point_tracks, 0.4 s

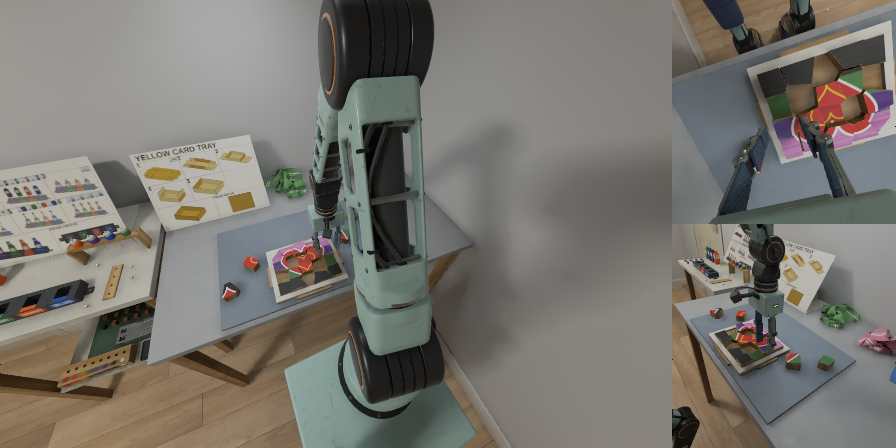R -29 75 772, 0 66 75, -94 25 -22, 55. Base. Camera 705, 0 -66 -75
0: (325.6, 221.7, 0.682)
1: (336.9, 242.0, 0.781)
2: (316.1, 247.8, 0.764)
base: (0.000, 0.000, 0.000)

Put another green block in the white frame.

0: (338.9, 208.6, 0.718)
1: (351.0, 231.5, 0.810)
2: (325.8, 232.8, 0.806)
